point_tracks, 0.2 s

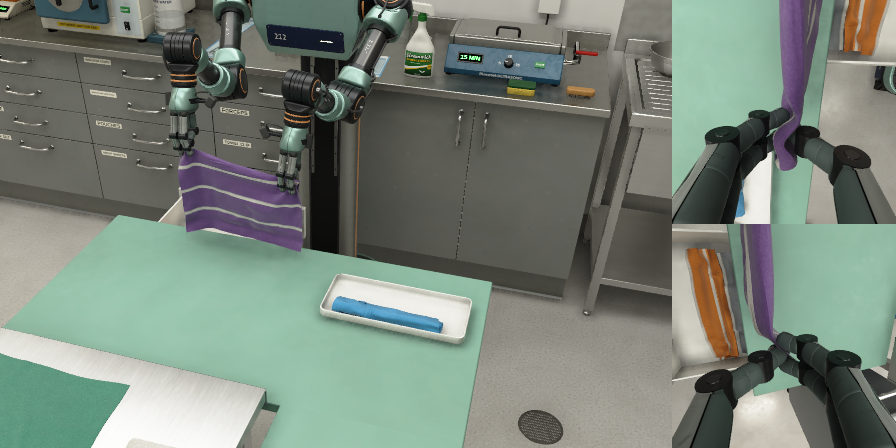R -356 -178 1691, -2 96 28, -28 27 -92, 0, tips 0 -6 144, 12 2 147, -12 2 146. L -111 -89 1660, -15 92 37, 28 -32 91, 0, tips 0 7 146, 12 -3 147, -12 -5 148. Base. Camera 1884, 1 -84 -55
0: (183.3, 97.2, 1.657)
1: (187.1, 147.4, 1.700)
2: (183.2, 148.8, 1.682)
3: (0.000, -0.006, 0.144)
4: (0.012, 0.002, 0.147)
5: (-0.012, 0.002, 0.146)
10: (293.9, 135.6, 1.616)
11: (288.9, 183.9, 1.670)
12: (286.0, 186.2, 1.651)
13: (0.000, 0.007, 0.146)
14: (0.012, -0.003, 0.147)
15: (-0.012, -0.005, 0.148)
base: (0.000, 0.000, 0.000)

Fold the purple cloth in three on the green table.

0: (183.5, 96.3, 1.656)
1: (187.2, 146.5, 1.700)
2: (183.2, 148.0, 1.681)
3: (0.000, 0.017, 0.130)
4: (0.012, -0.018, 0.135)
5: (-0.012, -0.015, 0.136)
10: (294.0, 134.7, 1.615)
11: (289.0, 183.0, 1.669)
12: (286.1, 185.3, 1.651)
13: (0.000, -0.021, 0.129)
14: (0.012, 0.018, 0.135)
15: (-0.012, 0.018, 0.135)
